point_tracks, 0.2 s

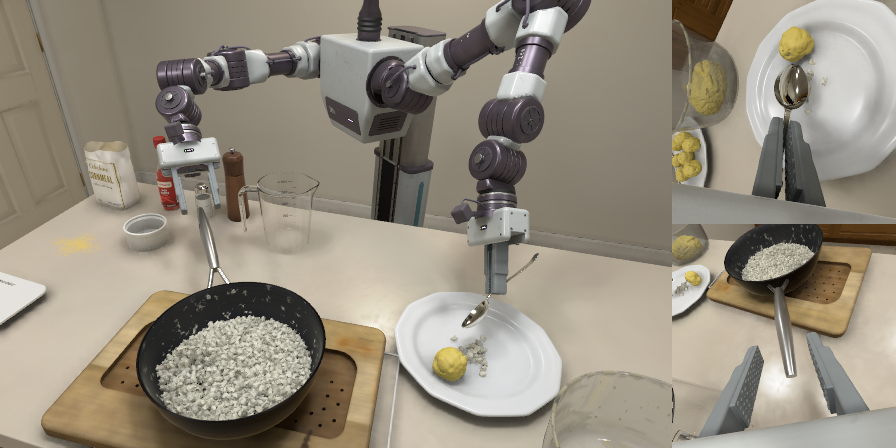R -252 -29 803, 30 90 -31, -92 19 -33, 50. L 259 120 694, -8 98 -18, -24 15 96, 6. Camera 544, 3 -85 -52
0: (188.1, 153.0, 0.840)
1: (219.1, 204.3, 0.815)
2: (180.9, 210.9, 0.791)
10: (495.5, 224.1, 0.715)
11: (490.0, 296.8, 0.706)
12: (499.5, 297.0, 0.682)

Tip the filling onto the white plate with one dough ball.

0: (184.2, 134.2, 0.838)
1: (226.2, 183.2, 0.820)
2: (165.8, 192.9, 0.782)
10: (501.6, 219.1, 0.709)
11: (486.7, 290.5, 0.705)
12: (495.0, 291.8, 0.687)
